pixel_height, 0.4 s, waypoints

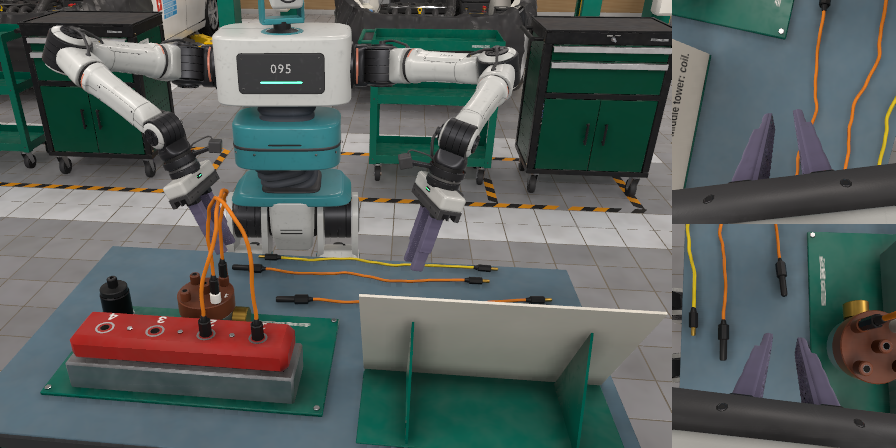R -238 622 1119, 39 92 -11, -26 0 -97, 30. L 152 623 1048, -27 96 -7, -25 0 97, 25. Base. Camera 759, 0 46 89, 100 1 0

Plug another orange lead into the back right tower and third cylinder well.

R243241107509492540500 L453252108508520452500 B500500500
